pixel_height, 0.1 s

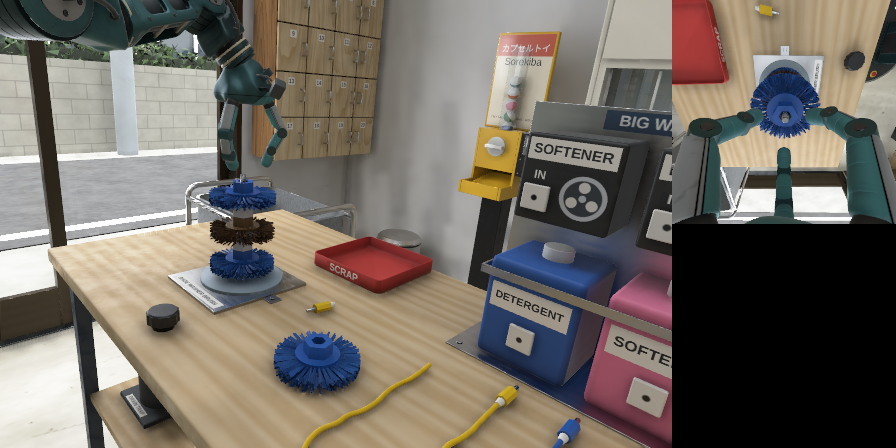R -149 136 776, 0 100 0, -97 0 -24, 59, tips 0 -37 152, 33 19 152, -33 19 153. Base. Camera 366, 2 30 95, 100 -7 0

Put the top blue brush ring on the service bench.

R243157230500500500499t500501500i499500500m501499500 B500500500
